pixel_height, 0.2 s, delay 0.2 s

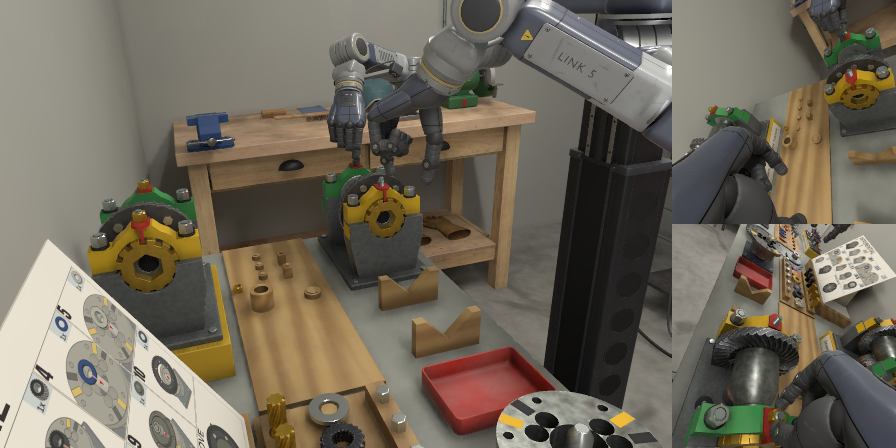R 29 310 1095, 0 100 0, -9 0 -100, 3, tips 12 34 124, 16 59 126, 7 45 63, -10 42 56, -22 42 51. L 87 216 688, 0 100 0, 73 0 -69, 27, tips 15 -17 124, 15 -76 125, 6 -43 74, -10 -40 66, -22 -39 60. Base. Camera 505, -2 39 92, 100 5 0

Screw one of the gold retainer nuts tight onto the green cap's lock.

R355156196500510500497t509532485i506468483m500500500r500500500l500500500 L407169289500500500499t500500500m500500500r501500500l500500500 B500500500
